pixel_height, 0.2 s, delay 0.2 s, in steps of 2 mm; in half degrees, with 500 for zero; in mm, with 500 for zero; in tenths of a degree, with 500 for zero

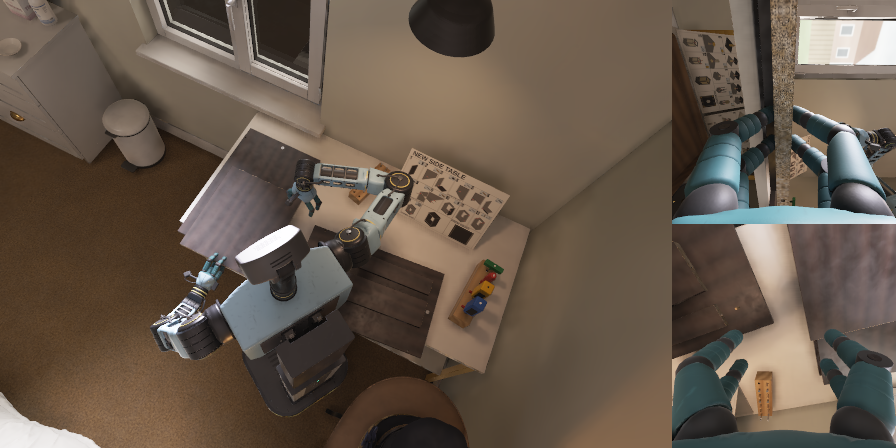R 0 1464 728, 0 100 0, -76 0 64, 85, tips 19 -50 131, 19 50 131, -19 50 131, -19 -51 131. L -322 1670 571, 42 0 91, 0 -100 0, 7, tips 19 11 130, 19 -12 131, -19 -12 131, -19 11 131. Base. Camera 2448, 7 91 40, 100 -8 0

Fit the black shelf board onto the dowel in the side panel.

R303202492500500500499t500500500i500500500m500500500r500500500 L215253424481500509493t500463471i500549451m500549450r500452450 B500500500
